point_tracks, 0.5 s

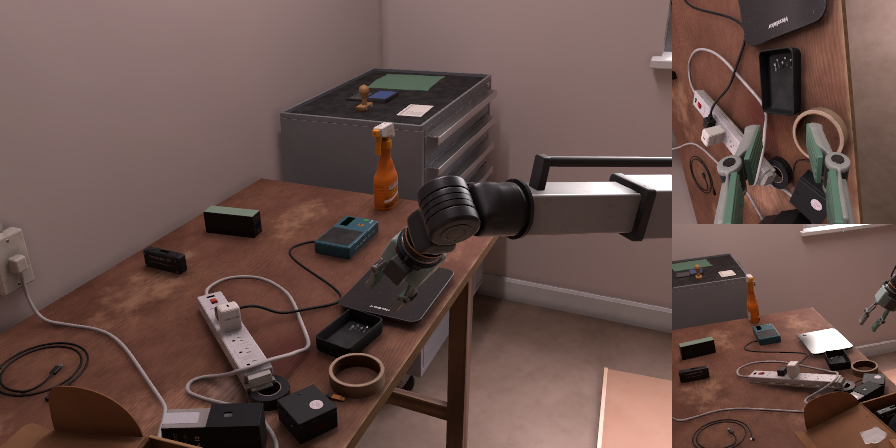R 80 106 1061, -30 54 79, 70 69 -21, 40. Base. Camera 694, -5 -91 -41
0: (415.1, 251.3, 0.967)
1: (372.1, 276.8, 1.067)
2: (399.1, 303.6, 1.055)
base: (0.000, 0.000, 0.000)

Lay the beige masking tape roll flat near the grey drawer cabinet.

0: (429.0, 298.8, 0.974)
1: (371.6, 318.7, 1.060)
2: (404.1, 320.0, 1.085)
